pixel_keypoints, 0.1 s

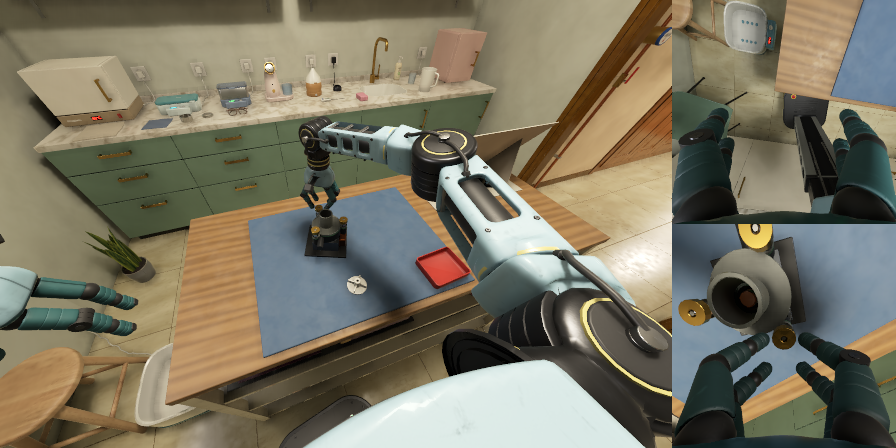R -47 -68 703, -1 69 73, -96 -20 18, 29, tips 19 -23 131, 19 23 131, -19 21 131, -19 -22 131. L -329 139 265, 0 69 73, 88 -34 33, 112, tips 19 66 131, 19 -66 131, -19 -66 131, -19 66 131. Base. Head -28 47. Camera 584, 0 -69 -73

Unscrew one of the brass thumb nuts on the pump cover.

R483417500490470499480464501t500499500i500500500m500500500 B500500500 E501500
